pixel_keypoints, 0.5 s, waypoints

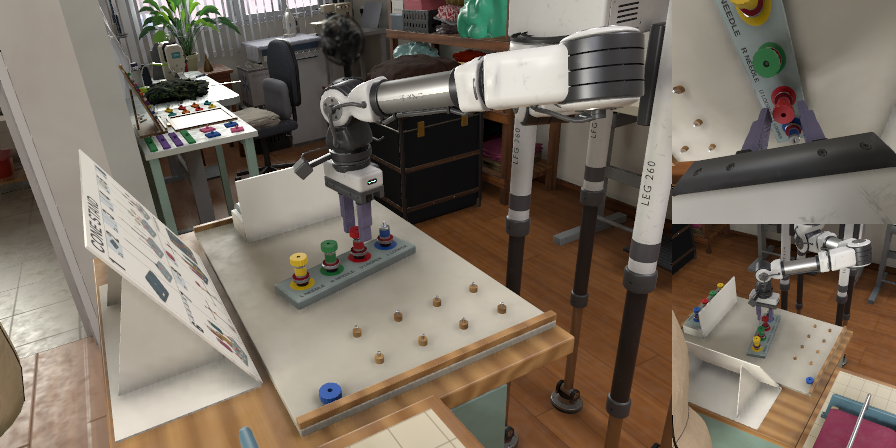R 37 10 932, 10 89 44, -54 -32 78, 38. Base. Camera 501, -10 -89 -44

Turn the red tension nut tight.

R514411501536503527504510474 B500500500
